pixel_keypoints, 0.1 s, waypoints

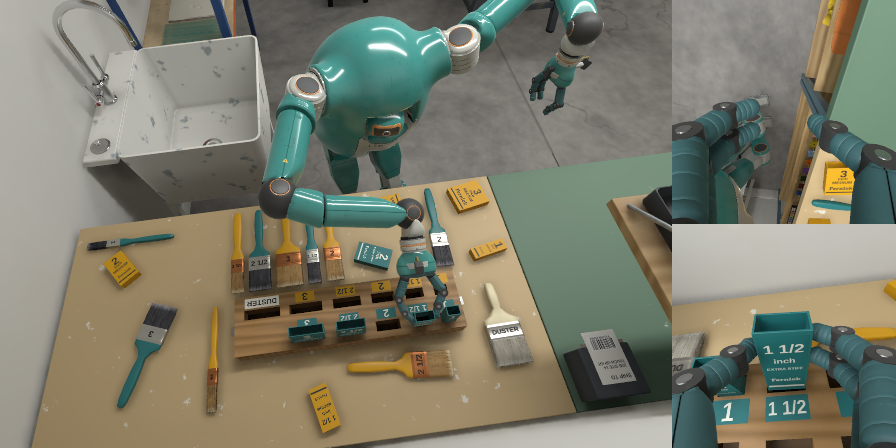R 202 208 883, 14 99 0, -99 14 5, 41, tips 0 -30 146, 12 28 147, -12 29 146. L 601 -354 1105, 5 47 88, 22 86 -46, 41, tips 0 29 146, 12 -29 147, -12 -29 147. Base. Camera 1010, -5 -47 -88

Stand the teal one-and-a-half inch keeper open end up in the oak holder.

R577554513594628508574632506t500505499i500495499m500496499 L723267499708327501700308497t500500500i500500500m500500500 B500500500
